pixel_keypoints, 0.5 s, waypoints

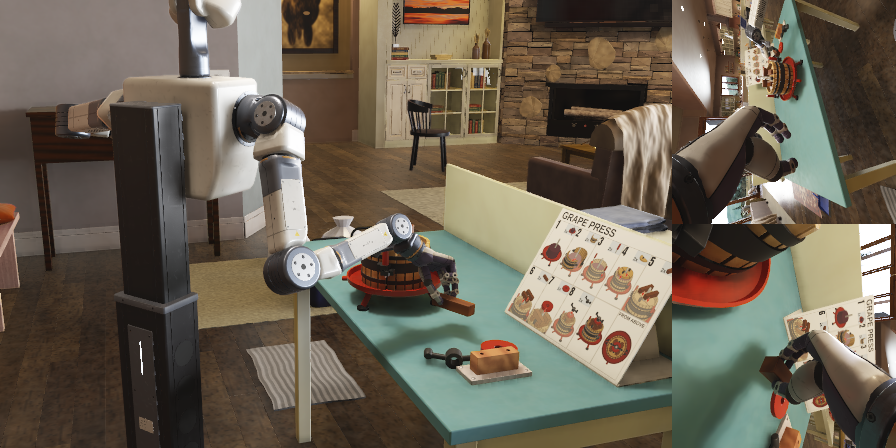R 272 184 1775, 33 93 -14, 75 -17 65, 23, tips 14 27 124, 24 64 126, 6 65 125, -10 40 59, -21 39 54. L -317 -131 2226, 47 65 60, -68 -17 71, 32, tips 15 -23 125, 23 -70 125, 7 -71 126, -10 -40 66, -22 -39 60. Base. Camera 714, 0 -97 -25

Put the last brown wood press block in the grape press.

R591511493604580495611576490t503523493i498488496m500491496r499501498l500501498 L377396500395435499403438502t499500500i500500500m500501500r500500500l500500500
